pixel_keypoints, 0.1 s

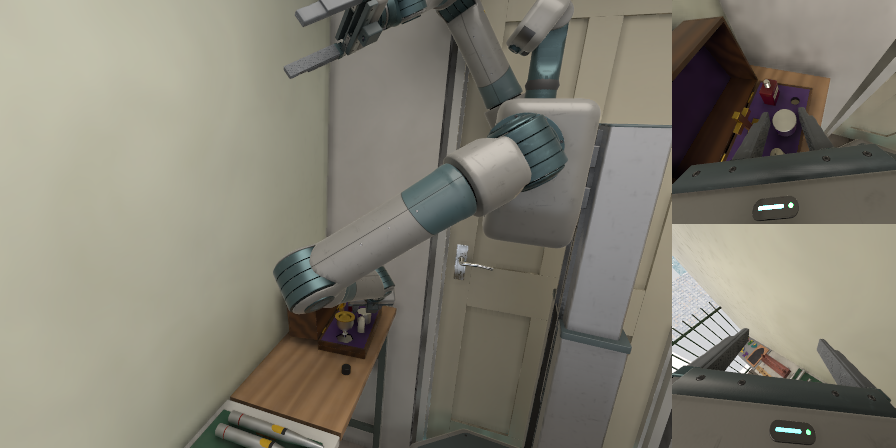R -66 -308 642, -79 52 -34, -26 22 94, 128. L 92 271 1184, -6 46 88, 100 0 7, 54. Camera 661, 3 -96 -28

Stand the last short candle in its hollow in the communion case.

R514200500 L541588489546605490523612484
